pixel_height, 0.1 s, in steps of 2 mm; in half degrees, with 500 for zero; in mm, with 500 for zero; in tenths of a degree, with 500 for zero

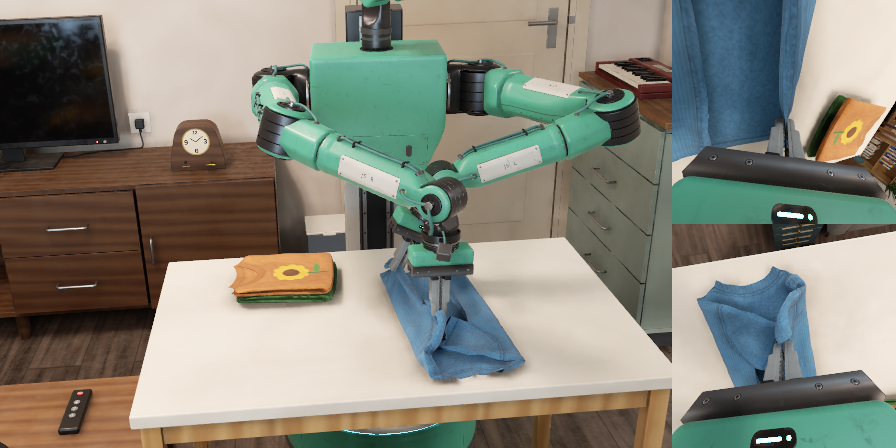R 165 724 1290, -2 100 -9, -99 -3 -12, 4. L 106 755 1536, -45 89 -6, -88 -46 -15, 4. Base. Camera 1586, -1 39 92, 100 3 0

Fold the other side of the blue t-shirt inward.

R448311427498502501502 L400267413499499506502 B500500500
